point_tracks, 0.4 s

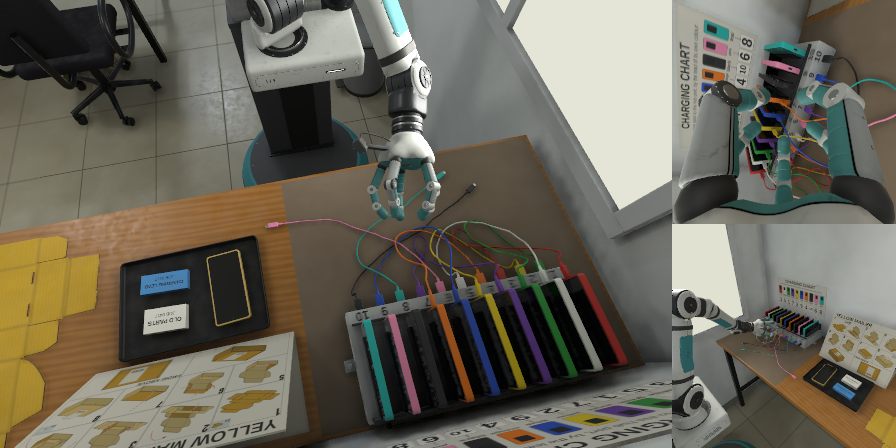R 132 -23 656, -4 100 -3, 57 5 82, 62, tips 0 -39 147, 37 -12 147, 23 31 147, -23 31 147, -37 -12 146. Base. Camera 1599, -2 -39 -92
0: (405.5, 149.0, 0.660)
1: (394.7, 209.4, 0.622)
2: (411.8, 212.6, 0.689)
3: (0.000, -0.039, 0.147)
4: (0.037, -0.012, 0.147)
5: (0.023, 0.031, 0.147)
6: (-0.023, 0.031, 0.147)
7: (-0.037, -0.012, 0.146)
base: (0.000, 0.000, 0.000)

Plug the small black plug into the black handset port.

0: (445.4, 131.9, 0.664)
1: (415.4, 190.3, 0.667)
2: (449.4, 195.6, 0.696)
3: (0.000, -0.039, 0.146)
4: (0.036, -0.012, 0.147)
5: (0.022, 0.031, 0.147)
6: (-0.024, 0.032, 0.147)
7: (-0.038, -0.013, 0.146)
